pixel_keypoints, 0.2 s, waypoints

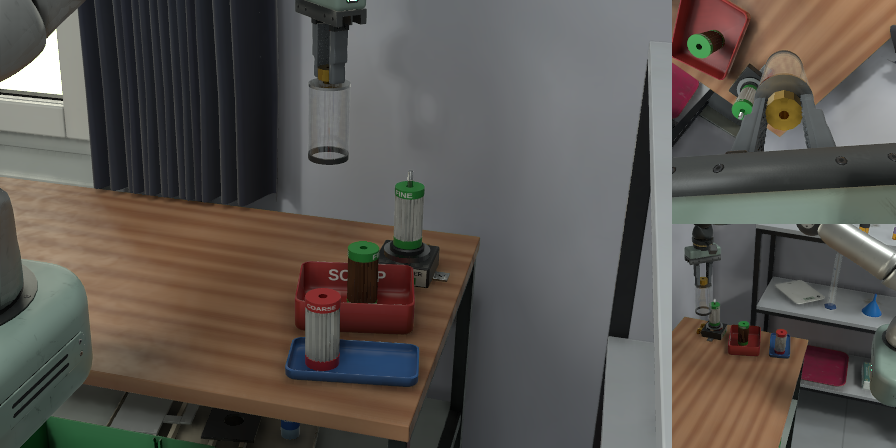R -9 -209 1359, -1 92 40, -51 -35 79, 30. Base. Camera 1336, 2 -92 -40

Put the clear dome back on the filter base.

R527130484529257493520252476 B500500500
